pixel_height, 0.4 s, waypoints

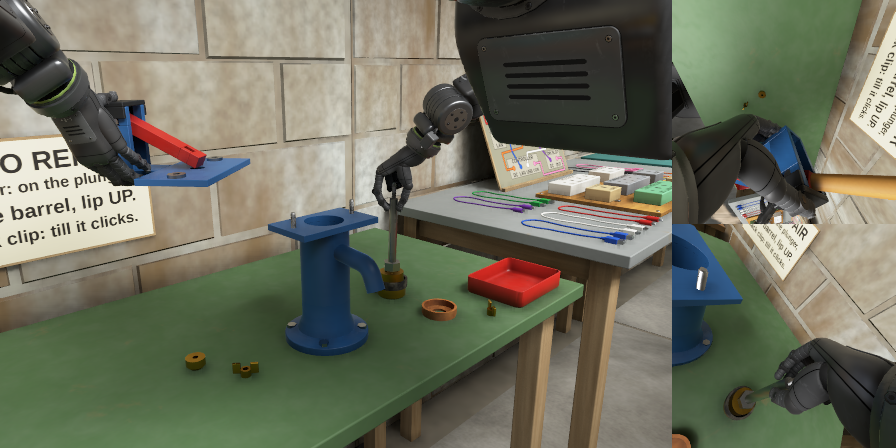R 105 231 943, 2 100 -1, -88 3 47, 12, tips 14 28 103, 19 51 103, 5 55 104, -8 34 49, -19 33 44. L -280 65 665, 15 7 99, -9 -99 8, 81, tips 13 10 103, 19 -95 102, 4 -94 105, -9 -96 100, -24 -82 89. Base. Camera 414, -1 27 96, 100 2 0

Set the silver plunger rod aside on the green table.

R392202187502575501501t498501501i500500503m501502501r500500507l501499506 L118133352500502497497t503457500i498547504m500532500r501522505 B500500500
